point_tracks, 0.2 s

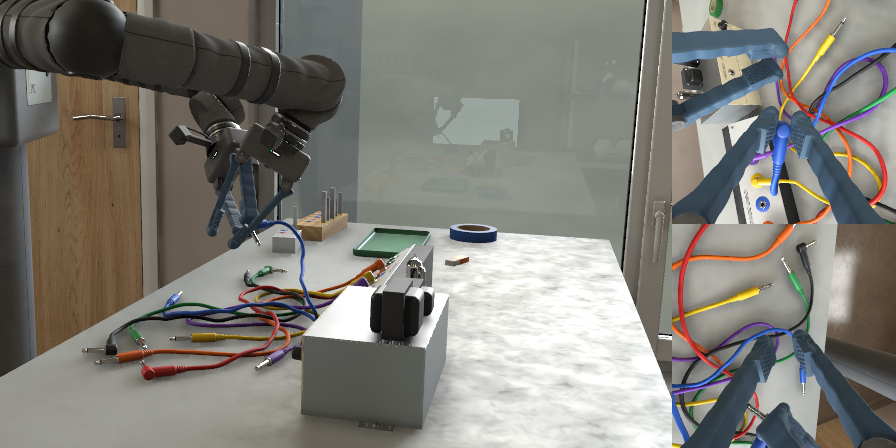R -163 14 1205, -53 85 4, -84 -53 -10, 19. L -141 -1 1278, 26 79 -56, -48 61 63, 12. Camera 388, 2 -98 -18
0: (267.2, 163.2, 1.200)
1: (235.6, 239.3, 1.207)
2: (212.8, 225.4, 1.203)
10: (230.1, 164.8, 1.345)
11: (240.3, 228.4, 1.288)
12: (248.7, 215.9, 1.268)

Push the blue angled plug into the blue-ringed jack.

0: (251.7, 161.5, 1.188)
1: (227.8, 241.5, 1.191)
2: (203.4, 230.3, 1.181)
10: (246.0, 157.7, 1.336)
11: (264.8, 217.0, 1.274)
12: (272.2, 208.6, 1.265)
